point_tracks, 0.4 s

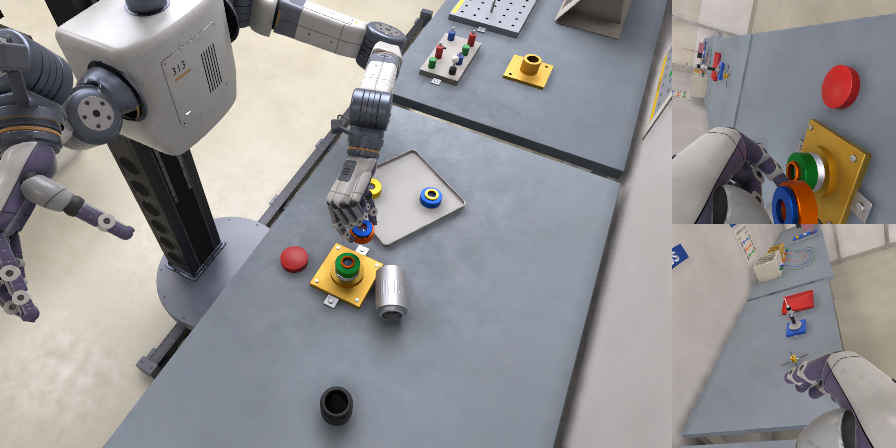R -269 45 503, 66 74 17, -64 66 -40, 96, tips 15 -12 123, 21 106 124, 4 106 125, -13 107 122, -28 104 102. L 46 9 929, 36 82 44, 74 -54 40, 28, tips 15 -16 124, 15 -73 125, 6 -45 63, -10 -42 56, -22 -42 51. Base. Camera 842, 0 -60 -80
0: (-15.2, 179.9, 0.483)
1: (120.5, 229.8, 0.526)
2: (24.8, 307.9, 0.480)
3: (0.015, -0.012, 0.123)
4: (0.021, 0.106, 0.124)
5: (0.004, 0.106, 0.125)
6: (-0.013, 0.107, 0.122)
7: (-0.028, 0.104, 0.102)
10: (336.6, 173.0, 0.876)
11: (368.0, 220.7, 0.939)
12: (349.8, 234.4, 0.920)
13: (0.015, -0.016, 0.124)
14: (0.015, -0.073, 0.125)
15: (0.006, -0.045, 0.063)
16: (-0.010, -0.042, 0.056)
17: (-0.022, -0.042, 0.051)
base: (0.000, 0.000, 0.000)

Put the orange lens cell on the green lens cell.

0: (-15.6, 179.9, 0.483)
1: (120.2, 229.6, 0.526)
2: (24.5, 307.9, 0.480)
10: (322.6, 196.2, 0.854)
11: (352.2, 247.1, 0.911)
12: (338.7, 256.4, 0.899)
13: (0.016, -0.032, 0.122)
14: (0.017, -0.058, 0.122)
15: (0.006, -0.045, 0.062)
16: (-0.010, -0.043, 0.056)
17: (-0.021, -0.041, 0.052)
